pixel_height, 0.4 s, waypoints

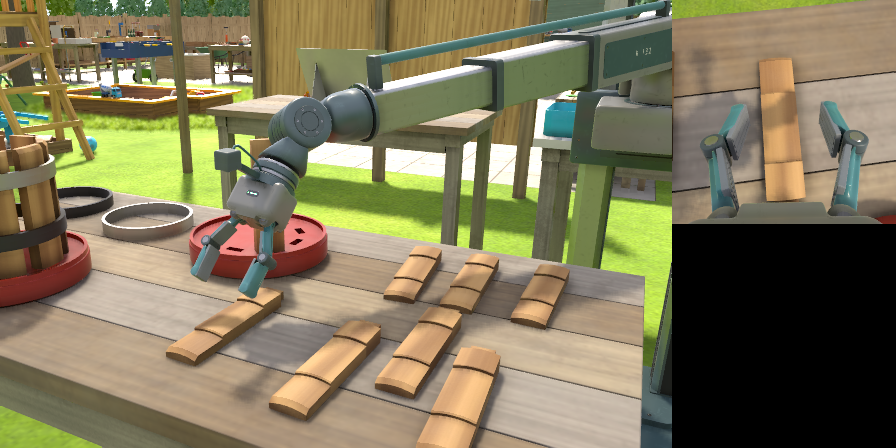R -138 304 692, -39 74 -55, -85 -5 53, 66. Base. Camera 372, 0 32 95, 100 0 0

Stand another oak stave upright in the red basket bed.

R219295052531495475500
